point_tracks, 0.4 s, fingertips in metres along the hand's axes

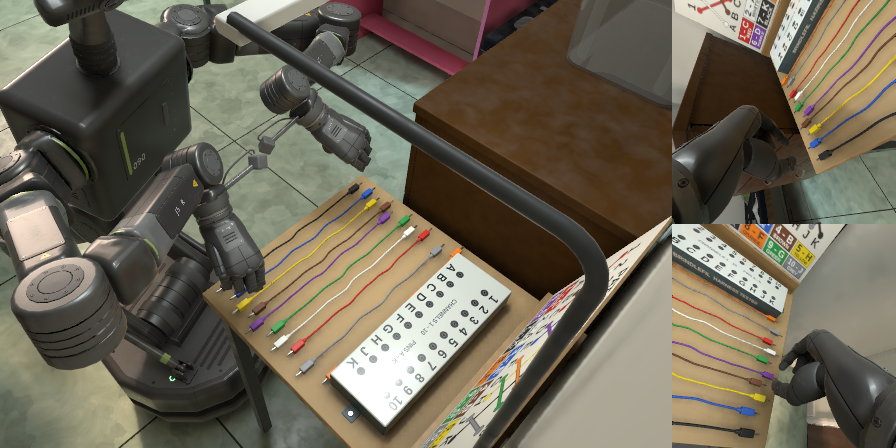R -148 96 931, 0 62 79, 57 65 -51, 8, tips 15 30 125, 15 63 125, 6 44 74, -10 40 66, -21 39 59. L 36 -125 1112, 29 27 92, -77 -51 39, 8, tips 15 -30 125, 15 -63 125, 7 -44 74, -10 -40 66, -22 -39 60. Base. Camera 900, 0 -62 -79
0: (240.1, 237.3, 0.837)
1: (245.8, 273.0, 0.939)
2: (253.7, 284.4, 0.924)
3 thumb: (0.015, 0.030, 0.125)
4 index: (0.015, 0.063, 0.125)
5 middle: (0.006, 0.044, 0.074)
6 ring: (-0.010, 0.040, 0.066)
7 little: (-0.021, 0.039, 0.059)
10: (335.5, 138.3, 1.001)
11: (347.2, 159.1, 1.117)
12: (357.9, 165.4, 1.106)
13 thumb: (0.015, -0.030, 0.125)
14 index: (0.015, -0.063, 0.125)
15 middle: (0.007, -0.044, 0.074)
16 ring: (-0.010, -0.040, 0.066)
17 little: (-0.022, -0.039, 0.060)
base: (0.000, 0.000, 0.000)

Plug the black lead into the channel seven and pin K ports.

0: (240.1, 237.5, 0.837)
1: (245.7, 273.2, 0.938)
2: (253.6, 284.5, 0.924)
3 thumb: (0.015, 0.030, 0.124)
4 index: (0.016, 0.063, 0.125)
5 middle: (0.006, 0.043, 0.074)
6 ring: (-0.010, 0.040, 0.067)
10: (322.5, 163.6, 1.033)
11: (345.6, 166.5, 1.144)
12: (355.4, 173.7, 1.133)
14 index: (0.015, -0.063, 0.126)
16 ring: (-0.010, -0.040, 0.067)
17 little: (-0.021, -0.039, 0.060)
